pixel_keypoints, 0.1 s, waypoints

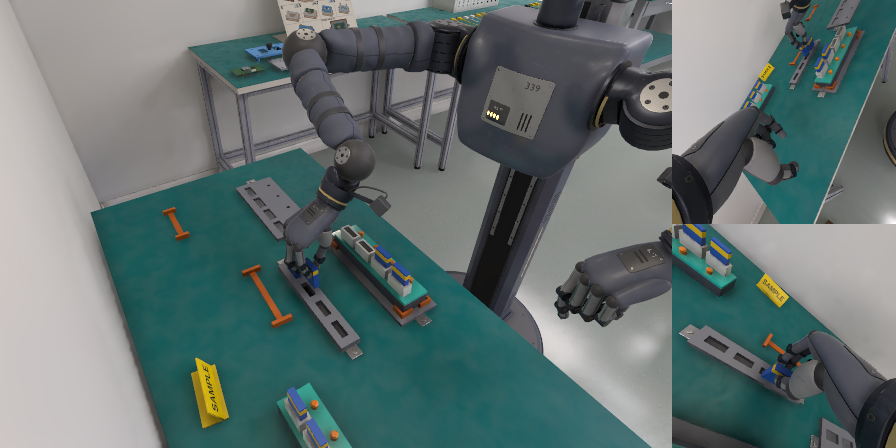R -49 84 790, -1 76 64, -83 35 -43, 5, tips 15 36 124, 24 56 126, 5 56 125, -10 40 61, -21 39 54. L 351 123 581, 0 77 64, 100 1 -2, 27, tips 15 -18 124, 15 -76 125, 7 -43 74, -10 -40 66, -21 -39 59. Base. Camera 646, 1 -77 -64

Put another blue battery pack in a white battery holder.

R518438519519512515511517519t503523491i497488495m500488494r500502496l500501498 L783535501765629500728627501t500500500i500500500m500500500r500500500l500500500 B500500500
